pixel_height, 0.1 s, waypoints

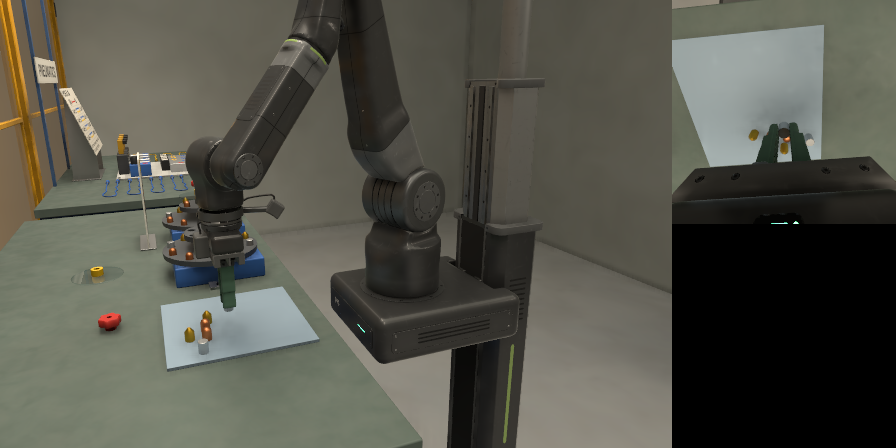R -184 343 779, 0 100 0, 35 0 -94, 14. Base. Camera 417, -1 27 96, 100 2 0

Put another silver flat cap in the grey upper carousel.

R220269104501500500493 B500500500
